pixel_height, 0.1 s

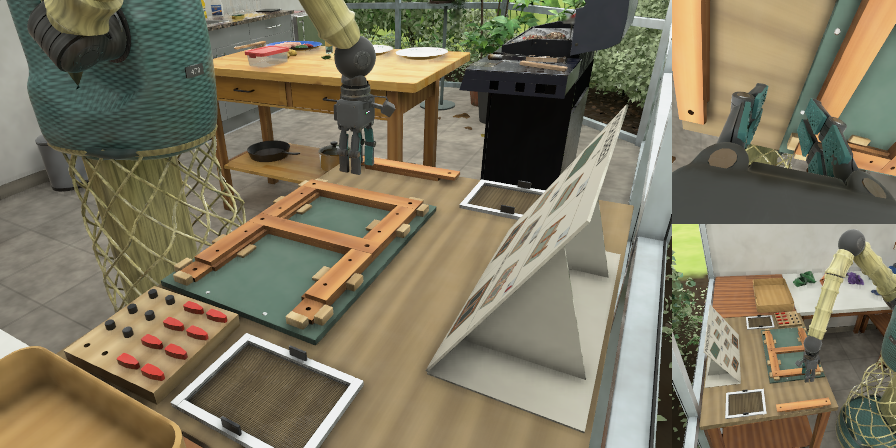R 26 421 1072, -2 100 0, -52 -1 -86, 52. Base. Camera 493, -3 48 88, 100 5 0

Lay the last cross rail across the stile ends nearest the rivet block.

R369152072501500499500 B500500500
